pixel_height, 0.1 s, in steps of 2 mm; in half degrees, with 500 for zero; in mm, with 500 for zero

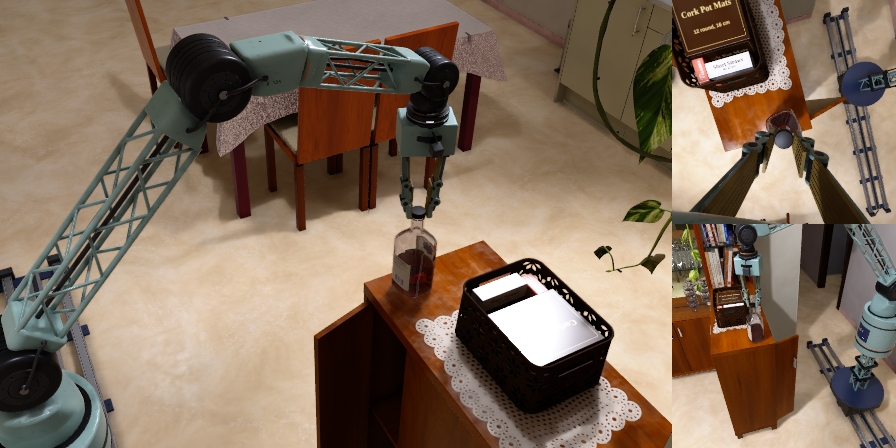R 192 1013 1306, 0 100 0, -100 0 -6, 34. Camera 2344, 0 63 77, 100 0 0

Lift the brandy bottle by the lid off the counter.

R418213653500517500491
